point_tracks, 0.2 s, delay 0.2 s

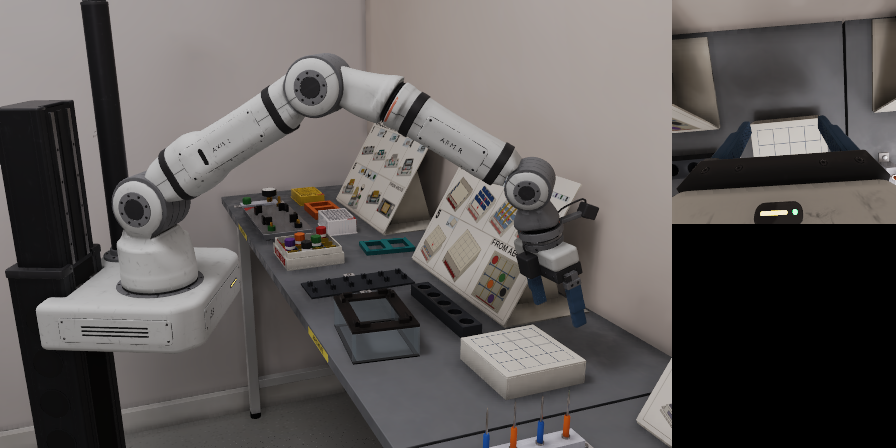R 369 138 1124, 30 90 32, 31 23 -92, 96. Base. Camera 1410, -3 -96 -28
0: (542.5, 242.0, 1.086)
1: (536.7, 294.7, 1.178)
2: (579.5, 318.6, 1.071)
base: (0.000, 0.000, 0.000)

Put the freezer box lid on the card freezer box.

0: (554.6, 259.6, 1.088)
1: (549.8, 307.2, 1.185)
2: (593.7, 334.5, 1.079)
